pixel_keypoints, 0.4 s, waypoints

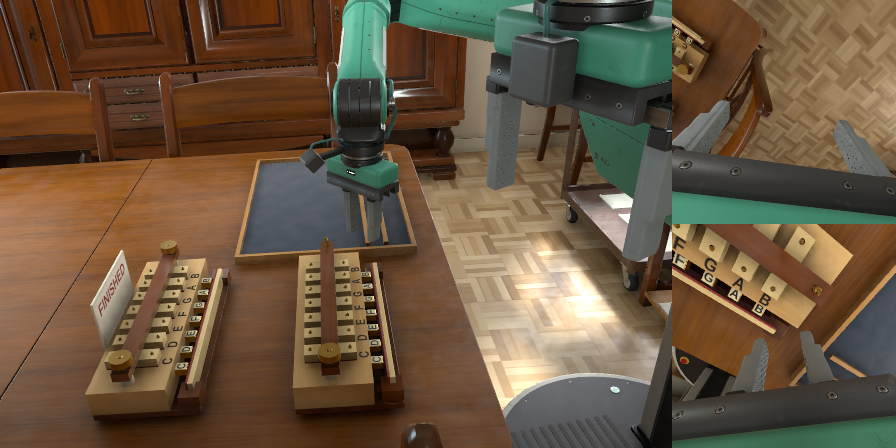R 44 7 967, 4 88 47, -71 -31 63, 35. L 154 -16 404, 6 87 48, 48 40 -78, 110. Base. Camera 576, -6 -88 -48

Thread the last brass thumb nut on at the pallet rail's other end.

R531381567547482573517477553 L751188500 B500500500
